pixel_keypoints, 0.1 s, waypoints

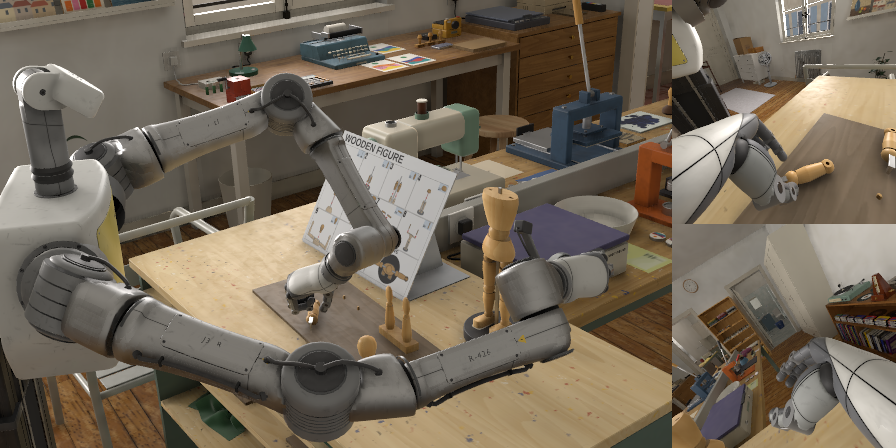R 383 66 1436, 2 -2 100, 100 -5 -2, 39, tips 14 23 134, 26 78 136, 7 78 135, -11 43 71. L -53 170 1810, 7 65 75, 100 -2 -8, 20, tips 14 -25 134, 16 -76 135, 7 -47 80, -11 -43 71. Base. Camera 939, -5 -91 -40

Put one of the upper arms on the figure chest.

R748563501712558501748556501t500500500i500501499r500500500 L469571508483624508467624507t500501500i499499500m500500500r500499501 B501499500
